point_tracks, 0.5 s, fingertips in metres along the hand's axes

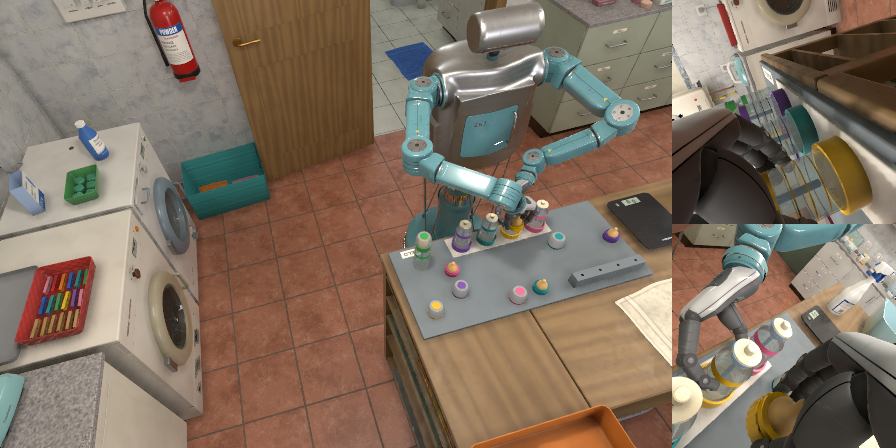R 556 -4 1295, 9 64 76, 90 -38 22, 39, tips 15 19 125, 21 73 126, 4 73 125. L 596 -8 1411, 11 97 -21, 99 -12 -2, 44, tips 15 -16 124, 22 -77 125, 4 -75 125. Base. Camera 2063, -9 -64 -76
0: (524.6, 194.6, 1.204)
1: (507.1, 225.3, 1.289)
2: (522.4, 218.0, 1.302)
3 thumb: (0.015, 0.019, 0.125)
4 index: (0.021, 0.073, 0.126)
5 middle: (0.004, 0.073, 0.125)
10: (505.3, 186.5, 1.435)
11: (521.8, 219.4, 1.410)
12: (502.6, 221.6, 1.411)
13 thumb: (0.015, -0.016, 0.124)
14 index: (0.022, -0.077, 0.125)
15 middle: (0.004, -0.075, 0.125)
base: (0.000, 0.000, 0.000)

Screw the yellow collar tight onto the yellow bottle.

0: (530.2, 171.4, 1.230)
1: (516.2, 203.3, 1.312)
2: (523.8, 195.6, 1.330)
3 thumb: (0.017, 0.041, 0.120)
4 index: (0.020, 0.059, 0.123)
5 middle: (0.005, 0.065, 0.123)
10: (505.3, 186.4, 1.435)
11: (519.6, 219.6, 1.410)
12: (504.8, 221.3, 1.411)
13 thumb: (0.017, -0.038, 0.119)
14 index: (0.021, -0.061, 0.122)
15 middle: (0.004, -0.067, 0.123)
